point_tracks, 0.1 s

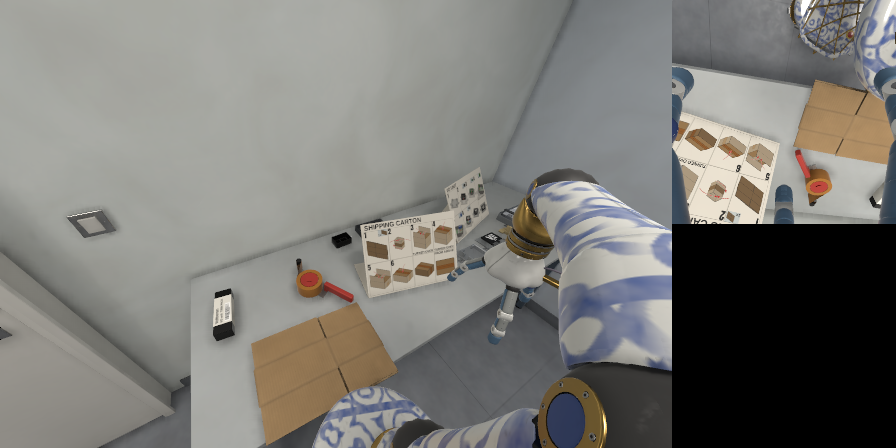R 320 160 471, 0 80 60, -99 8 -10, 142, tips 0 -82 147, 71 41 147, -71 41 147. Base. Camera 1631, 0 -80 -60
0: (515.7, 259.3, 0.400)
1: (523.6, 295.8, 0.479)
2: (451.8, 304.3, 0.463)
3: (0.000, -0.082, 0.147)
4: (0.071, 0.041, 0.147)
5: (-0.071, 0.041, 0.147)
base: (0.000, 0.000, 0.000)

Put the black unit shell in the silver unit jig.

0: (516.0, 259.2, 0.400)
1: (523.8, 295.8, 0.480)
2: (452.0, 304.2, 0.463)
base: (0.021, -0.040, 0.046)
